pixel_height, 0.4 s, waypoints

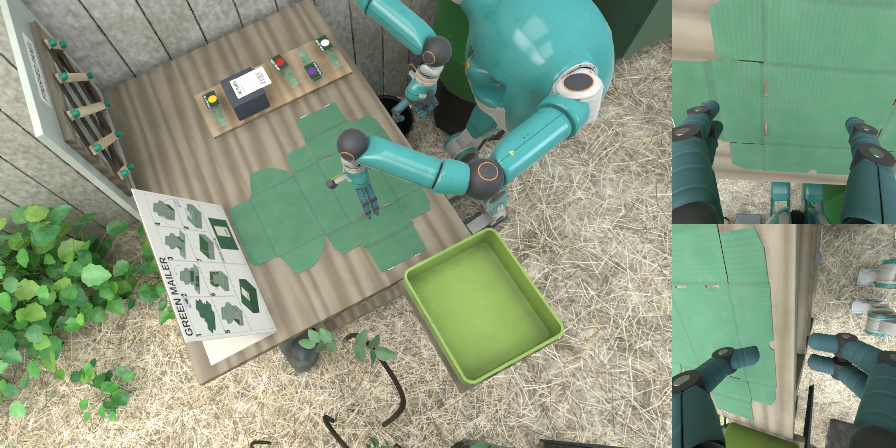R 86 1155 809, -26 96 -12, 84 28 45, 45, tips 0 -32 130, 12 30 130, -12 30 130. L -63 1158 583, 0 100 0, -46 0 89, 126, tips 0 75 145, 12 -74 147, -12 -74 147. Base. Camera 1254, -10 92 39, 99 11 0

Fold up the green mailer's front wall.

R408120081500500500501t500500500i500500500m500500500 L359197050500501500500 B500500500
